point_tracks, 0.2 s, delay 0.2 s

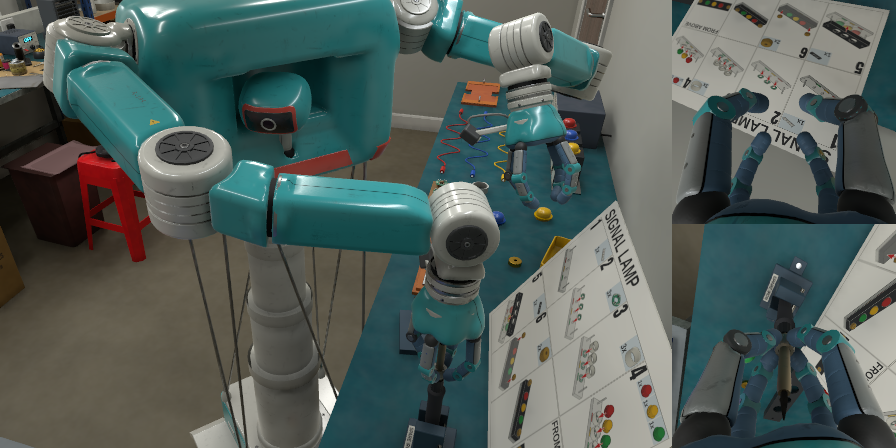R 129 179 685, 0 84 54, 80 33 -50, 11, tips 0 -12 123, 13 0 123, 0 13 123, -12 0 122. L 295 -39 777, 19 98 11, -57 2 82, 40, tips 0 27 123, 26 0 123, 0 -26 123, -26 0 123. Base. Camera 1489, -1 -84 -54
0: (449.5, 292.2, 0.620)
1: (427.3, 360.6, 0.693)
2: (449.6, 372.0, 0.677)
3: (0.000, -0.012, 0.123)
4: (0.013, 0.000, 0.123)
5: (0.000, 0.013, 0.123)
6: (-0.012, 0.000, 0.122)
10: (530.5, 111.2, 0.764)
11: (525.5, 197.0, 0.802)
12: (562.7, 194.4, 0.753)
13: (0.000, 0.027, 0.123)
14: (0.026, 0.000, 0.123)
15: (0.000, -0.026, 0.123)
16: (-0.026, 0.000, 0.123)
base: (0.000, 0.000, 0.000)

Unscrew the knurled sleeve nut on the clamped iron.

0: (449.4, 292.1, 0.619)
1: (431.0, 363.3, 0.689)
2: (446.7, 368.6, 0.681)
3: (0.000, 0.004, 0.114)
4: (-0.009, 0.000, 0.110)
5: (0.000, -0.009, 0.109)
6: (0.008, 0.000, 0.110)
10: (530.5, 111.2, 0.764)
11: (525.4, 196.9, 0.802)
12: (562.8, 194.3, 0.753)
14: (0.027, 0.000, 0.123)
15: (0.000, -0.027, 0.123)
16: (-0.027, 0.000, 0.123)
